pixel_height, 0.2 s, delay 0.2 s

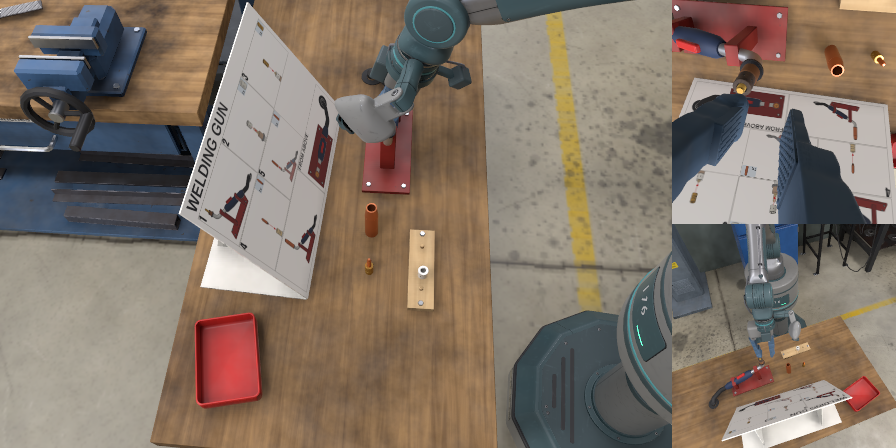R 30 693 568, -27 96 11, -32 2 -95, 30. Base. Camera 928, -5 87 49, 100 6 0

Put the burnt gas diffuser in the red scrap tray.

R382117200499517505500 B500500500
